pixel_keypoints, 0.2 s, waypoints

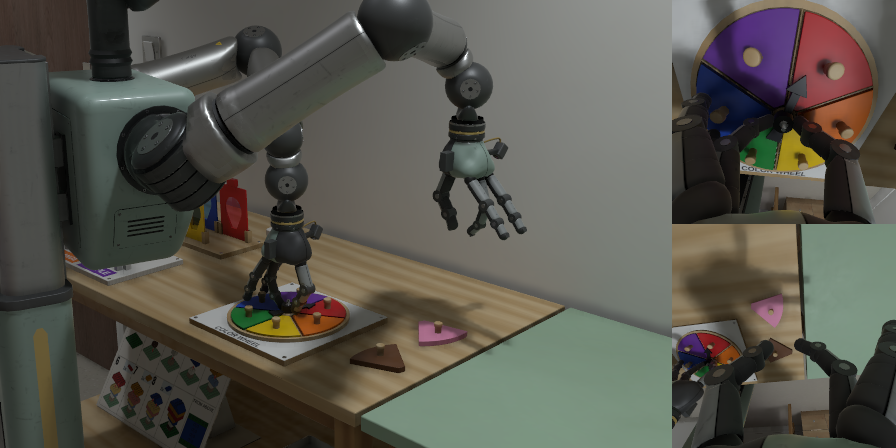R 214 0 1531, 0 96 30, 68 22 -70, 24, tips 0 -21 144, 23 103 129, 0 20 147, -23 103 129. L -87 145 1664, 0 95 30, 76 20 -62, 19, tips 0 18 145, 23 -85 141, 0 -18 147, -23 -85 142. Base. Camera 664, 0 -96 -29

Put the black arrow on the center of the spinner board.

R628395500614493501636503499t500500501i500501500m500500500r500501500 L451525500461621499443612501t500503500i500500500m500498500r500500500 B500500500
